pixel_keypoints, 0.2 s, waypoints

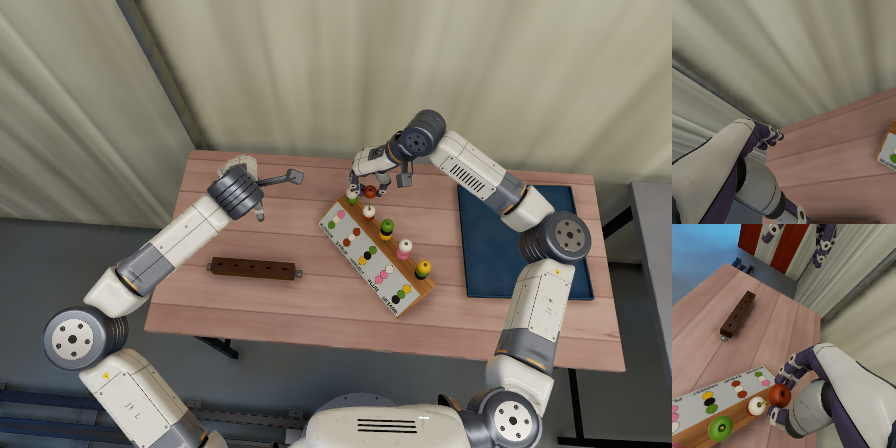R 79 -78 1044, 7 53 84, -97 -17 19, 25, tips 16 26 124, 23 66 125, 6 65 125, -10 42 58, -21 41 52. L -173 -68 960, 2 41 91, 25 88 -40, 96, tips 15 12 123, 21 -106 124, 4 -106 125, -13 -107 122, -28 -104 102. Base. Camera 1151, -2 -41 -91

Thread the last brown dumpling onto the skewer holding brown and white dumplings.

R533405514539456514527452511t500506498i500497500m500497498r500500500l501500500 L407406500 B500500500
